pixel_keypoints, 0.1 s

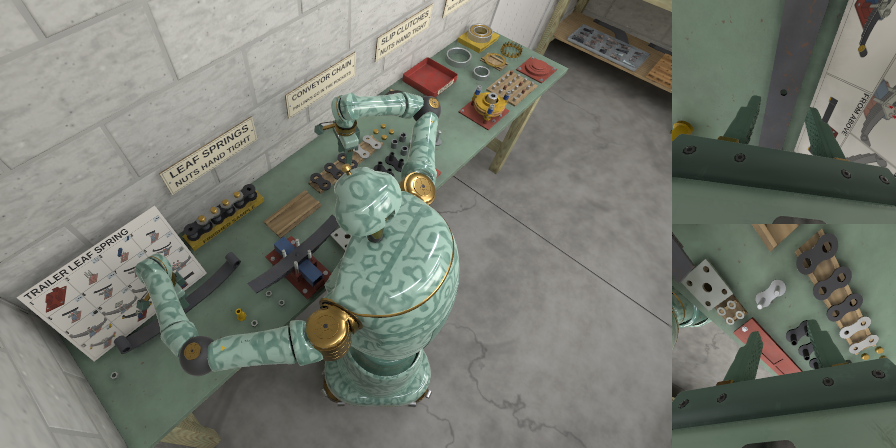R 30 -235 1356, 0 53 85, -36 -79 49, 55. L -499 236 1265, 0 52 85, -70 -61 37, 55. Base. Camera 1268, 0 -53 -85

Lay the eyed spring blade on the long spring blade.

R508358500 L334592521 B500500500
